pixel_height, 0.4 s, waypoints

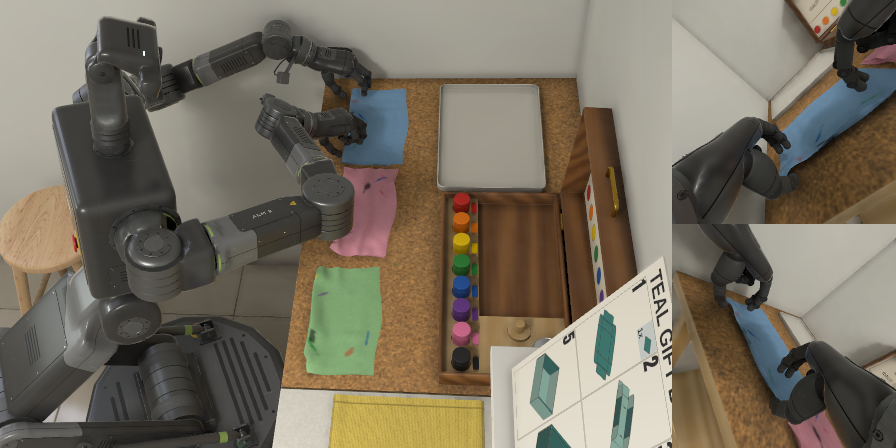R -90 1405 1398, 31 95 3, 82 -28 50, 38, tips 15 20 124, 24 73 125, 6 73 125, -10 40 66, -22 39 60. L -75 1407 1576, 35 94 4, -93 34 15, 38, tips 15 -20 125, 24 -73 126, 6 -74 125, -10 -40 66, -21 -39 60. Base. Camera 1433, -6 77 64, 100 8 0

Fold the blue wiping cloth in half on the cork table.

R346143033500500503499t500500500i500500500m500500500r500500500l500500500 L352089031500500503501t500500500i500500500m500500500r500500500l500500500 B500500500
